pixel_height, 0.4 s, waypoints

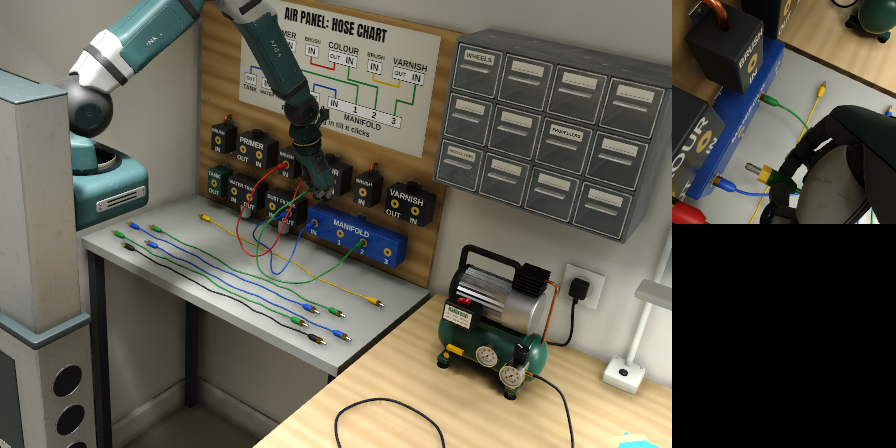R 11 689 1596, -22 79 57, 65 55 -52, 2, tips 18 34 106, 18 57 108, 7 45 63. Camera 897, 4 43 90, 100 -10 0

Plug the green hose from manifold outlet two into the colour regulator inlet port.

R319188206501500500498t501506497i501493496m500499500
